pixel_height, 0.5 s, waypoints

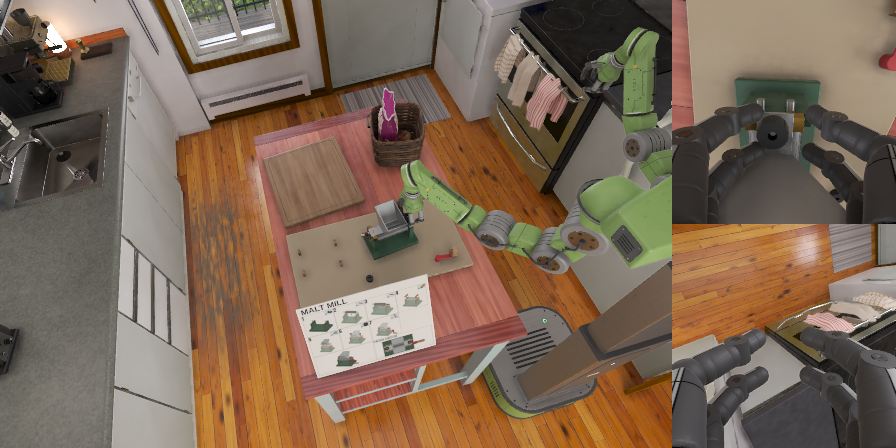R 823 1067 1229, -8 90 43, 0 -43 90, 27, tips 18 -21 146, 18 21 147, -18 21 146, -18 -22 147. L 148 1294 835, 0 100 0, 37 0 -93, 33, tips 18 25 147, 18 -24 147, -18 -24 147, -18 24 147. Base. Camera 1439, -8 84 53, 100 10 0

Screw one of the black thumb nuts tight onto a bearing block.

R589082371500500500500 L408210146500501500500t500500500i500500500m500501499r500500500 B500500500
